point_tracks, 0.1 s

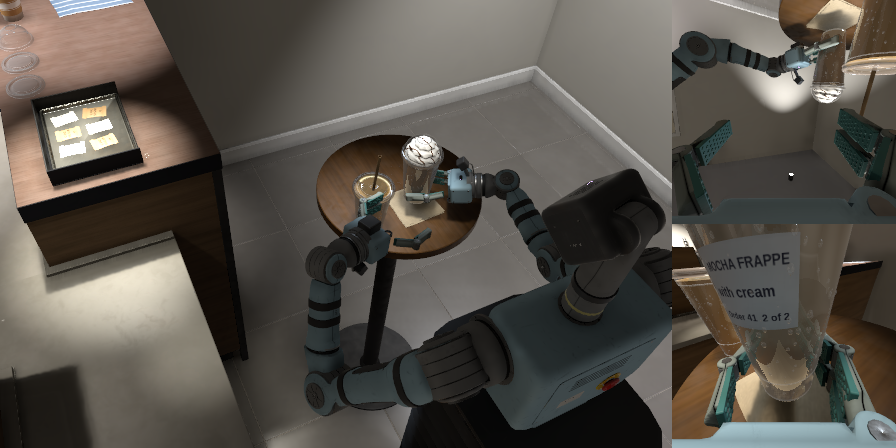R 199 -96 1541, -97 1 23, 16 -69 71, 68. L 142 -17 1246, 69 -40 60, -71 -50 50, 120. Camera 1305, 4 -66 -75
0: (460.0, 184.8, 1.514)
1: (411.1, 197.0, 1.510)
2: (413.5, 174.9, 1.572)
10: (365.0, 239.1, 1.174)
11: (378.2, 198.9, 1.281)
12: (430.0, 232.0, 1.211)

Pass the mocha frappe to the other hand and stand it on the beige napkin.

0: (460.3, 184.3, 1.512)
1: (411.4, 195.9, 1.509)
2: (413.6, 174.8, 1.568)
10: (365.5, 239.9, 1.172)
11: (378.6, 199.6, 1.278)
12: (430.6, 232.7, 1.209)
